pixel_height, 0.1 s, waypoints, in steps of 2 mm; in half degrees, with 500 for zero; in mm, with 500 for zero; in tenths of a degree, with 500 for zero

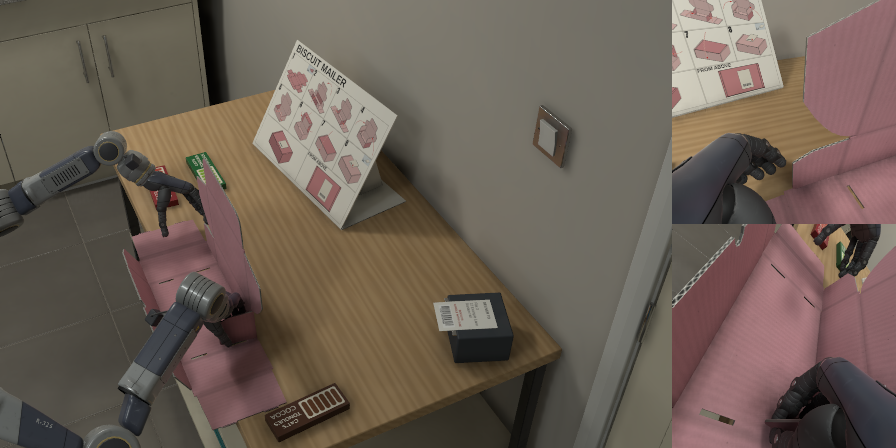R -224 1256 1111, 24 97 -8, -17 12 98, 7, tips 14 39 124, 20 51 120, 4 71 124, -12 73 122, -28 75 109. L -340 1213 1412, 23 83 -51, -91 1 -41, 85, tips 15 3 124, 21 -96 125, 4 -97 125, -13 -97 122, -27 -96 107. Base. Camera 2092, 0 65 76, 100 0 0

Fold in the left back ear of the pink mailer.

R226344410498500502493t503516495i501495497m500501502r500500500l500500500 L196236432498498500499t500499500i500500500m500500500r500500500l499498499 B500500500
